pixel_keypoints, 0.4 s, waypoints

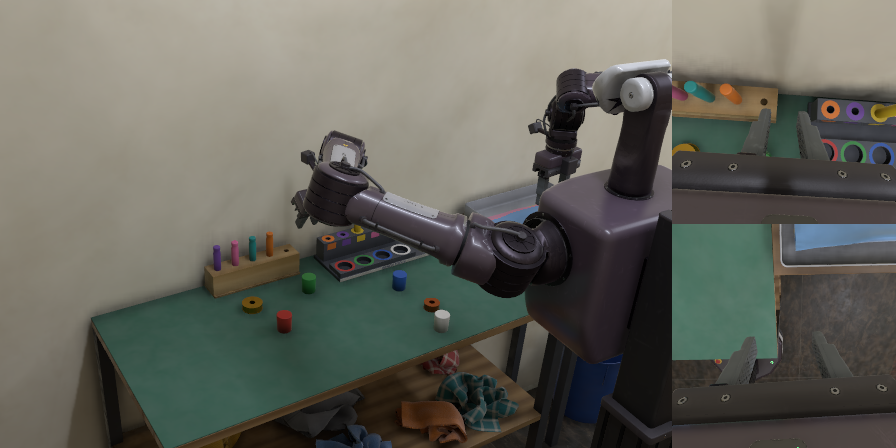R 506 -63 1893, -3 87 49, 82 -26 52, 60. L -66 -7 1838, -32 47 82, 86 -22 46, 28. Base. Camera 1038, 4 -87 -49

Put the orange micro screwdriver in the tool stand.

R721389500 L456472488450506489431513489 B500500500
